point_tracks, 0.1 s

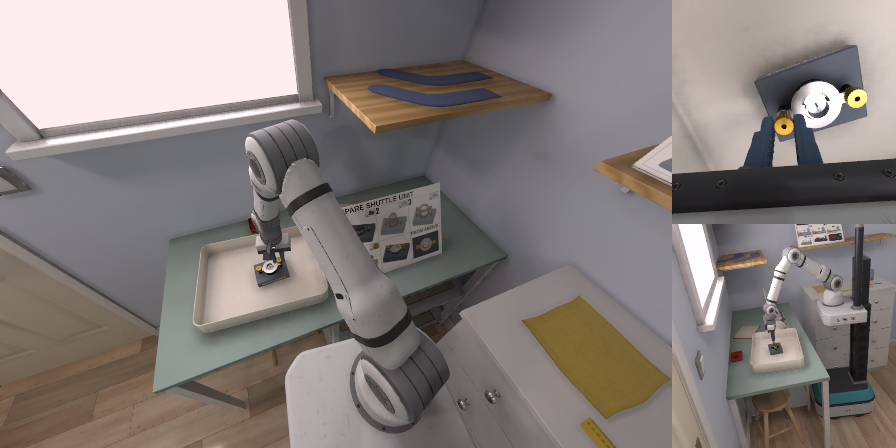R -214 131 889, -1 67 74, -99 10 -10, 19. Base. Head -14 48. Camera 828, 0 -67 -74
0: (271.5, 238.2, 0.800)
1: (282.9, 257.5, 0.891)
2: (272.4, 258.7, 0.887)
base: (0.000, 0.000, 0.000)
head: (-0.242, 0.837)

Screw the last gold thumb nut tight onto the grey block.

0: (271.6, 238.9, 0.803)
1: (282.2, 258.1, 0.894)
2: (273.6, 259.2, 0.891)
head: (-0.241, 0.836)
